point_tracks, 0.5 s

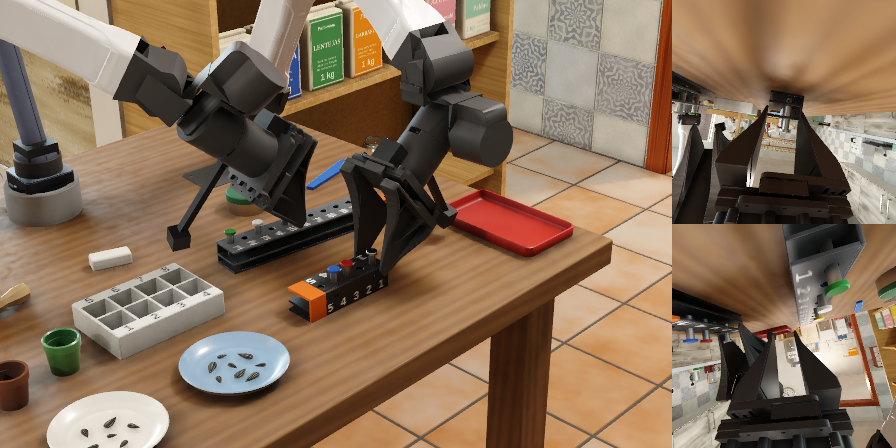R -54 -9 1347, 63 36 69, -57 -38 73, 26. L 45 42 1321, -56 80 -21, 68 30 -67, 40. Camera 1476, -2 -89 -45
0: (220.0, 176.5, 1.264)
1: (300.5, 222.4, 1.330)
2: (280.0, 208.0, 1.363)
10: (428.8, 178.0, 1.346)
11: (391.5, 267.1, 1.301)
12: (356.0, 250.7, 1.341)

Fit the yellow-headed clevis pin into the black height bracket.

0: (196.8, 155.5, 1.327)
1: (283.1, 194.9, 1.381)
2: (267.0, 181.8, 1.417)
10: (428.9, 177.8, 1.346)
11: (388.6, 265.6, 1.305)
12: (359.0, 251.9, 1.338)
